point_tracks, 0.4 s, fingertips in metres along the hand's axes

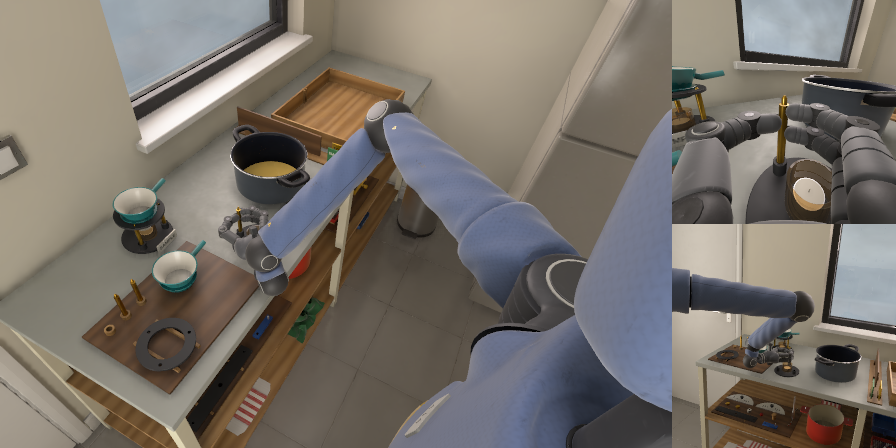R -286 -29 1198, -47 -67 57, 87 -28 39, 4, tips 0 -15 158, 15 11 160, -15 12 160. Base. Camera 1825, 8 -69 -72
0: (252.6, 241.5, 1.130)
1: (234.2, 214.4, 1.194)
2: (242.0, 212.2, 1.203)
3 thumb: (0.000, -0.015, 0.158)
4 index: (0.015, 0.011, 0.160)
5 middle: (-0.015, 0.012, 0.160)
base: (0.000, 0.000, 0.000)

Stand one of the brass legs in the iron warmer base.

0: (252.4, 241.8, 1.134)
1: (234.7, 214.7, 1.199)
2: (241.2, 212.8, 1.207)
3 thumb: (0.000, -0.004, 0.152)
4 index: (0.015, 0.002, 0.155)
5 middle: (-0.015, 0.003, 0.155)
